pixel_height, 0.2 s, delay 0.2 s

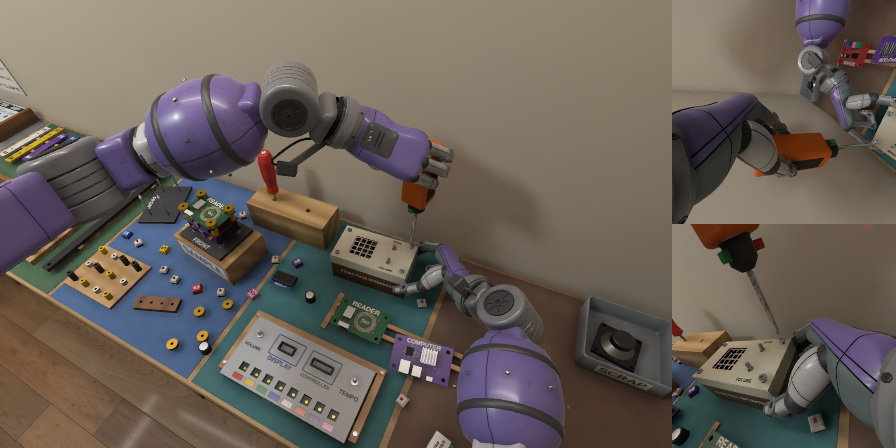R 86 593 417, -76 59 29, 36 0 93, 74, tips 15 4 124, 24 93 126, 6 93 126, -11 43 55. L 93 370 439, 47 70 54, -77 2 64, 36, tips 11 -24 127, 23 -75 129, 2 -75 131, -17 -75 125. Base. Camera 630, -5 74 68, 100 7 0

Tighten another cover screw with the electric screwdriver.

R404270038500500500485t504546490i498473499m500475496r500500500 L416175252500500500485t496459485i499512499m501515496r503517496 B500500500
